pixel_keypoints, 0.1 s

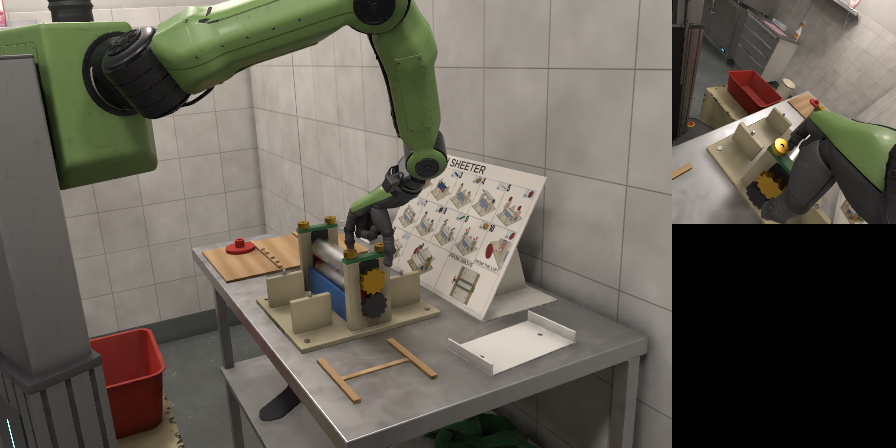R 61 52 1098, 1 95 31, -70 -21 68, 50, tips 15 4 125, 15 94 125, 6 44 74, -10 40 66. Base. Camera 533, -6 -96 -28

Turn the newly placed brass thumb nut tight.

R539447495551551498525537495t500500500i501490501m500500500r500500500 B500500500
